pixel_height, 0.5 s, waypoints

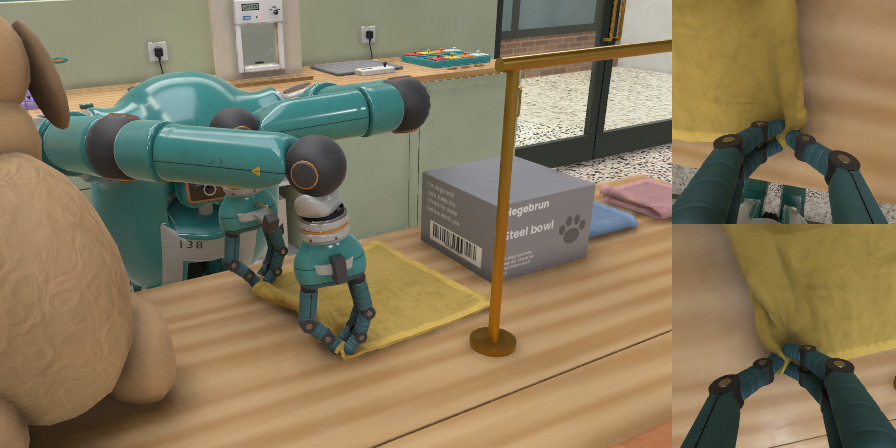R -6 444 695, 10 99 -2, 94 -9 33, 0, tips 0 -8 145, 12 6 146, -12 5 147. L -133 445 885, 7 100 5, -85 9 -53, 0, tips 0 9 145, 12 -7 146, -12 -7 146. Camera 463, -1 38 93, 100 3 0

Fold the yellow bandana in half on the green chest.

R339334028497496499500t500527484i500479489m500477487 L258268030499505502500t500473484i500521489m500520490
